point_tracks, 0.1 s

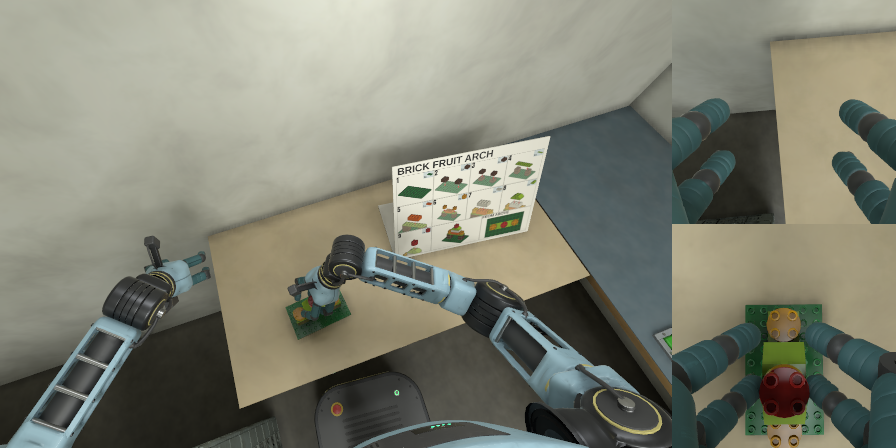R -67 190 794, -40 57 72, -42 -81 41, 25, tips 19 -21 131, 19 20 131, -19 21 131, -19 -21 131. L -338 96 732, -11 -13 99, 97 -22 8, 63, tips 19 40 131, 19 -40 131, -19 -40 131, -19 40 131. Base. Camera 1708, -3 -45 -89
0: (326.2, 279.4, 0.708)
1: (310.8, 310.1, 0.785)
2: (303.7, 293.1, 0.803)
3: (0.019, -0.021, 0.131)
4: (0.019, 0.020, 0.131)
5: (-0.019, 0.021, 0.131)
6: (-0.019, -0.021, 0.131)
10: (161.8, 282.6, 0.613)
11: (202.6, 261.8, 0.735)
12: (165.0, 270.4, 0.728)
13: (0.019, 0.040, 0.131)
14: (0.019, -0.040, 0.131)
15: (-0.019, -0.040, 0.131)
16: (-0.019, 0.040, 0.131)
base: (0.000, 0.000, 0.000)

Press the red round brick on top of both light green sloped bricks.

0: (326.0, 279.1, 0.708)
1: (313.5, 317.2, 0.777)
2: (300.6, 286.2, 0.811)
3: (0.019, -0.040, 0.131)
4: (0.019, 0.040, 0.131)
5: (-0.019, 0.019, 0.128)
6: (-0.019, -0.018, 0.127)
10: (161.7, 282.2, 0.614)
11: (202.6, 261.6, 0.736)
12: (164.8, 270.1, 0.729)
